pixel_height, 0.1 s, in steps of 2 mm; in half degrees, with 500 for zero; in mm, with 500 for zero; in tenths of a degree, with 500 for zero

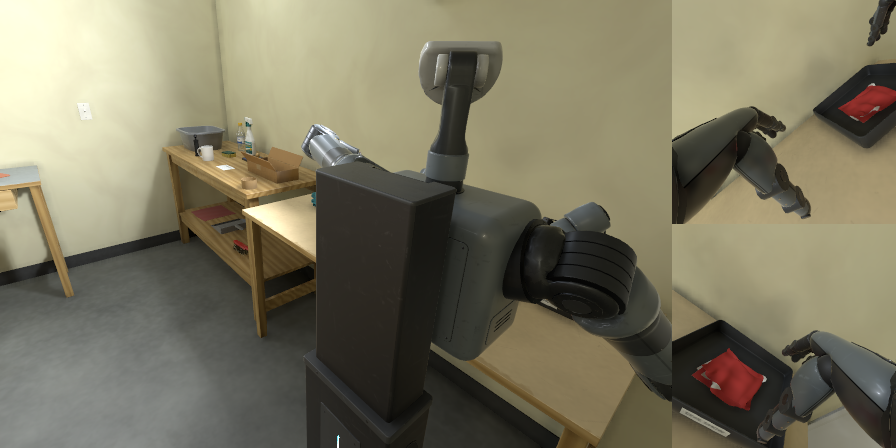R 705 475 875, 15 98 15, 76 -21 61, 96, tips 16 -13 122, 29 104 124, 6 107 125, -18 107 121. L 432 462 1097, 25 97 8, -83 25 -50, 96, tips 17 13 122, 29 -105 124, 6 -107 125, -18 -107 121. Base. Camera 1448, 1 40 92, 100 -2 0

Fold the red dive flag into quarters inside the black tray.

R588264491501499499499t501501501i501502500m500500500r500501500 L459223493500500500500t500499500i501499499m500500500r500500500 B500500500
